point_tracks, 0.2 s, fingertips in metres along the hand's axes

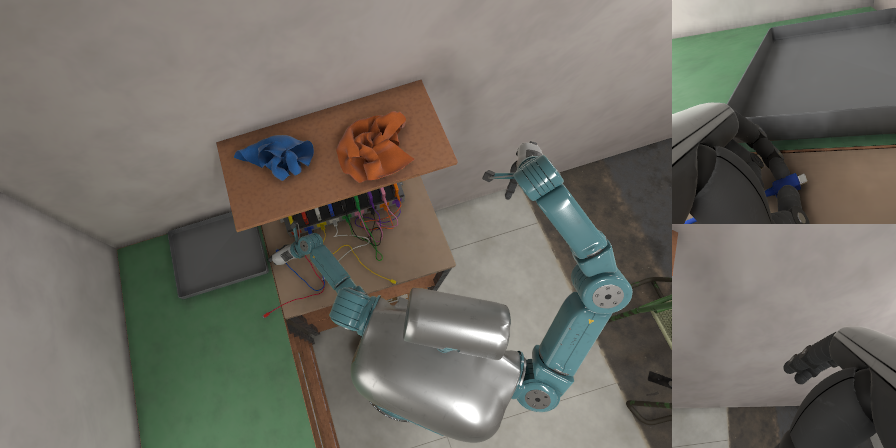R 433 -121 1063, 9 33 94, 39 -88 27, 96, tips 15 -12 123, 21 106 124, 4 106 125. L -228 113 1744, -25 -6 96, 75 -64 16, 1, tips 18 -35 106, 20 -58 108, 7 -44 63. Base. Camera 1653, -9 -33 -94
0: (530.8, 148.4, 0.950)
1: (507.9, 193.4, 1.047)
2: (521.1, 152.6, 1.078)
3 thumb: (0.015, -0.012, 0.123)
4 index: (0.021, 0.106, 0.124)
5 middle: (0.004, 0.106, 0.125)
10: (281.6, 255.7, 1.628)
11: (279.4, 249.8, 1.746)
12: (275.4, 253.2, 1.743)
13 thumb: (0.018, -0.035, 0.106)
14 index: (0.020, -0.058, 0.108)
15 middle: (0.007, -0.044, 0.063)
base: (0.000, 0.000, 0.000)

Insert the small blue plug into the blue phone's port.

0: (530.7, 148.3, 0.950)
1: (507.8, 193.4, 1.047)
2: (521.0, 152.5, 1.078)
10: (282.0, 255.6, 1.626)
11: (279.8, 249.8, 1.744)
12: (275.9, 253.1, 1.741)
13 thumb: (0.018, -0.043, 0.102)
14 index: (0.020, -0.050, 0.104)
